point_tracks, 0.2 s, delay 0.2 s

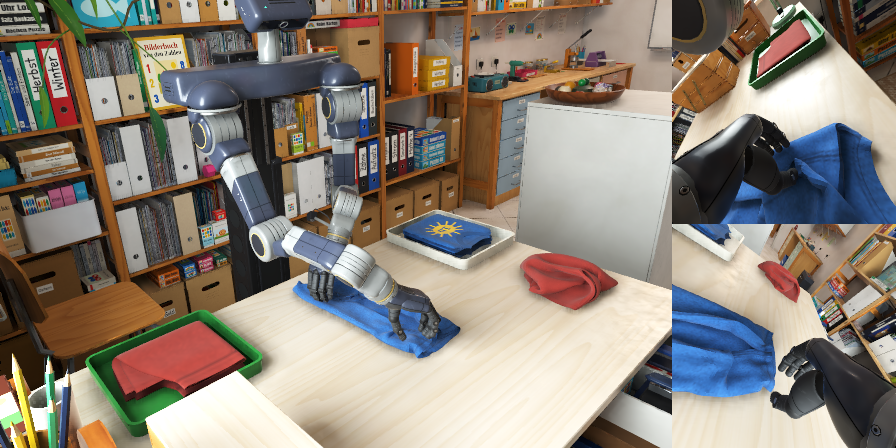R 167 233 1119, 15 90 40, 93 -27 24, 32, tips 15 23 124, 21 71 125, 4 71 125, -13 70 122, -28 73 109. L -34 179 1363, 5 92 39, 55 -35 76, 34, tips 15 -22 124, 21 -71 125, 4 -71 125, -13 -71 122, -27 -74 109. Base. Camera 717, -5 -92 -38
0: (406.3, 283.1, 1.071)
1: (400.8, 334.2, 1.113)
2: (422.4, 326.6, 1.125)
3: (0.015, 0.023, 0.124)
4: (0.021, 0.071, 0.125)
5: (0.004, 0.071, 0.125)
6: (-0.013, 0.070, 0.122)
7: (-0.028, 0.073, 0.109)
10: (319.4, 249.9, 1.316)
11: (327.8, 286.2, 1.383)
12: (316.2, 295.3, 1.342)
13: (0.015, -0.022, 0.124)
14: (0.021, -0.071, 0.125)
15: (0.004, -0.071, 0.125)
16: (-0.013, -0.071, 0.122)
17: (-0.027, -0.074, 0.109)
base: (0.000, 0.000, 0.000)

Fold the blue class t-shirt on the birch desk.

0: (406.3, 283.2, 1.071)
1: (400.8, 334.2, 1.113)
2: (422.4, 326.6, 1.125)
6: (-0.013, 0.071, 0.122)
10: (323.5, 240.6, 1.298)
11: (332.4, 277.4, 1.366)
12: (320.8, 286.7, 1.326)
13: (0.015, -0.022, 0.125)
16: (-0.013, -0.072, 0.122)
17: (-0.028, -0.073, 0.110)
